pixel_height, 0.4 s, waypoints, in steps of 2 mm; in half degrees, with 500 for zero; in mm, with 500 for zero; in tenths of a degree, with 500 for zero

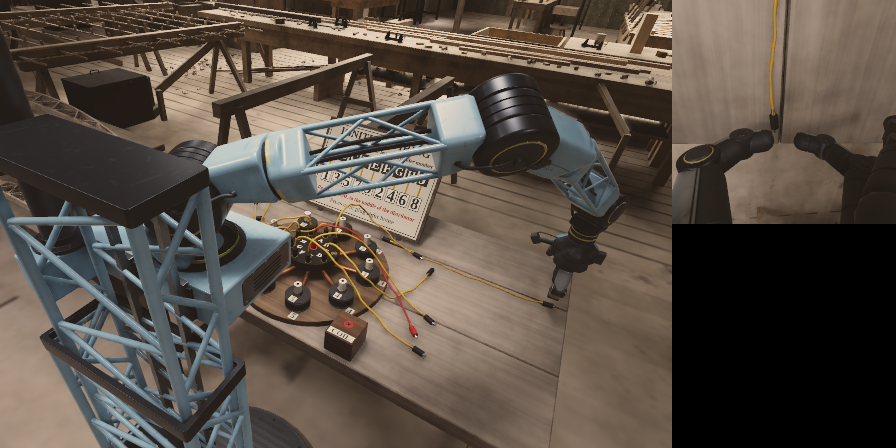R 630 697 777, 5 100 8, 50 -10 86, 23, tips 0 -25 158, 30 124 157, 0 22 160, -30 121 160. Base. Camera 1621, 3 56 83, 100 -6 0

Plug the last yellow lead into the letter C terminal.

R543304431499486499499t500500499i500500500m500500500r500504496 B500500500
